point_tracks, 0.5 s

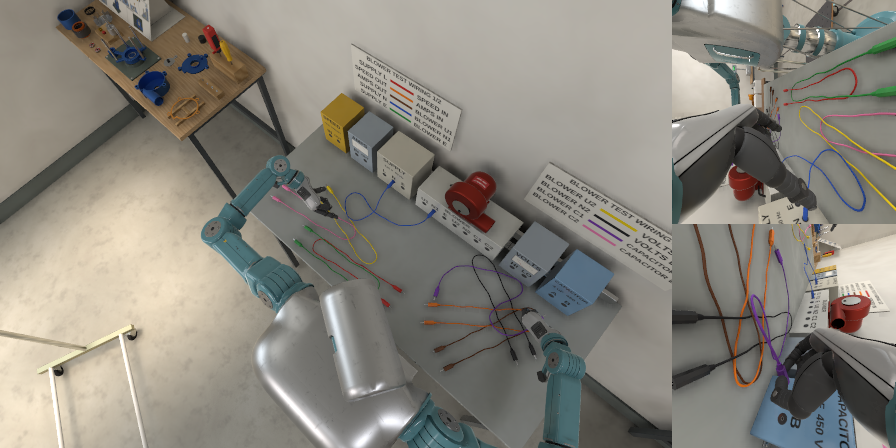R 618 291 1217, 56 -1 83, -59 -71 39, 2, tips 16 34 107, 18 58 108, 7 45 62. L -24 -73 1374, 68 7 73, -36 -83 42, 72, tips 15 12 123, 15 -105 124, 6 -44 74. Base. Camera 1358, -11 -41 -91
0: (531.8, 327.2, 1.118)
1: (540.8, 321.4, 1.213)
2: (535.0, 315.5, 1.221)
3: (0.016, 0.034, 0.107)
4: (0.018, 0.058, 0.108)
5: (0.007, 0.045, 0.062)
10: (302.5, 197.4, 1.286)
11: (323.4, 191.0, 1.393)
12: (333.0, 212.6, 1.355)
13: (0.015, 0.012, 0.123)
14: (0.015, -0.105, 0.124)
15: (0.006, -0.044, 0.074)
base: (0.000, 0.000, 0.000)

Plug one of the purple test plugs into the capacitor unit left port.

0: (543.4, 313.6, 1.148)
1: (546.7, 304.6, 1.251)
2: (540.8, 300.6, 1.257)
3: (0.019, 0.052, 0.096)
4: (0.022, 0.042, 0.098)
10: (302.5, 197.4, 1.286)
11: (323.5, 191.0, 1.393)
12: (333.0, 212.6, 1.355)
14: (0.016, -0.106, 0.124)
